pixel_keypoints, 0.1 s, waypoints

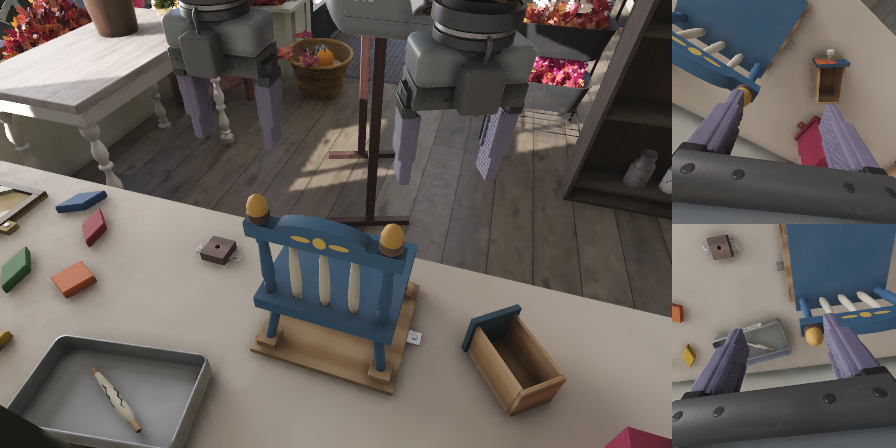R -111 -108 483, 1 74 68, 96 19 -22, 75. L 109 -59 427, 0 74 68, 100 -6 7, 76. Base. Camera 587, -1 -73 -68

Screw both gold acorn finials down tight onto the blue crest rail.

R379179509361339508440357507 L640221502662400503565409503 B500500500
